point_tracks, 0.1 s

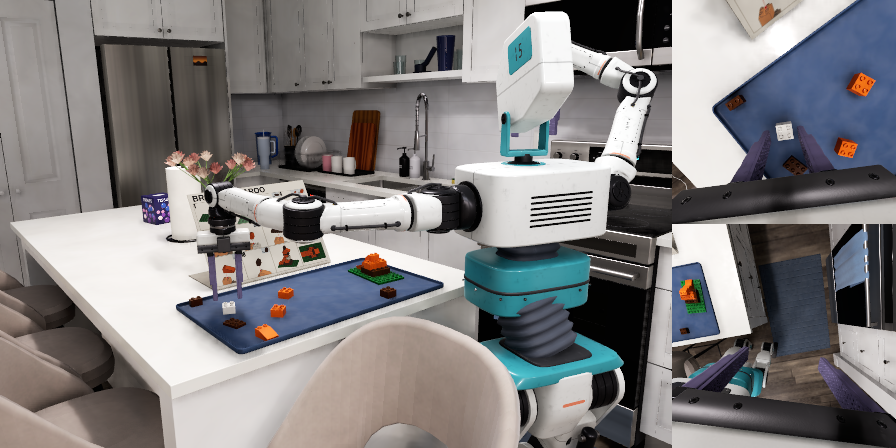R 597 -277 1640, 2 98 22, 94 -9 32, 128. L -278 180 1398, 3 98 22, 98 -7 20, 49. Base. Camera 527, -2 -98 -22
0: (535.5, 90.0, 1.614)
1: (512.6, 132.1, 1.617)
2: (553.2, 130.1, 1.664)
10: (223.3, 247.9, 1.372)
11: (240.2, 291.9, 1.404)
12: (212.7, 294.4, 1.391)
base: (0.000, 0.000, 0.000)

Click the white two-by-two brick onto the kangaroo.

0: (535.5, 90.1, 1.614)
1: (512.6, 132.1, 1.617)
2: (553.2, 130.1, 1.664)
10: (223.5, 248.7, 1.372)
11: (240.4, 292.6, 1.405)
12: (212.9, 295.2, 1.391)
